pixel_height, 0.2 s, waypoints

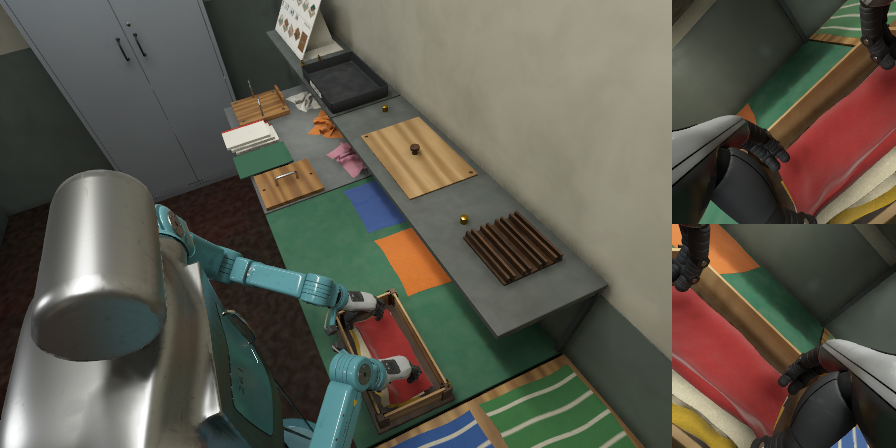R 22 977 366, -3 100 -1, 93 3 36, 62, tips 15 8 124, 21 86 126, 4 86 125. L -42 976 534, -2 100 -1, -93 -2 -36, 62, tips 15 -8 124, 21 -85 125, 4 -85 125. Base. Camera 1064, -9 73 68, 99 12 0

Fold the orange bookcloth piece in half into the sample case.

R394376112503500493501t500500500i500500500m500500500 L364315113503500493499t500500500i500500500m500500500 B500500500
